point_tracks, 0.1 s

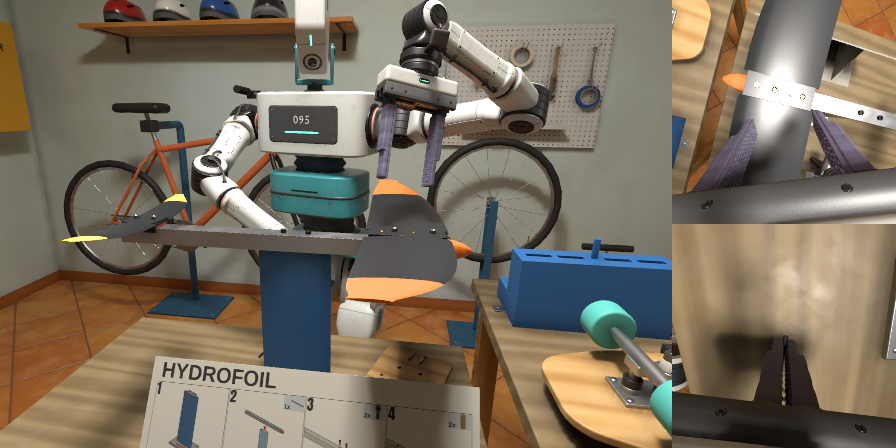R -98 304 966, -1 96 27, -34 25 -91, 4. L 116 -81 679, -13 99 -3, -95 -14 -27, 72. Base. Camera 588, 1 -96 -27
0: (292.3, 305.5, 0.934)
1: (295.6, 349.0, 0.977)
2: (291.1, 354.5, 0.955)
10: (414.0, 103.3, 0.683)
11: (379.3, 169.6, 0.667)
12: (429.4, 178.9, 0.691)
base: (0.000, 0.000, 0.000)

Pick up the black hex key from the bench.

0: (289.6, 290.7, 0.923)
1: (293.7, 335.9, 0.964)
2: (289.7, 340.2, 0.946)
10: (401.3, 102.0, 0.695)
11: (372.7, 168.9, 0.701)
12: (402.5, 174.4, 0.697)
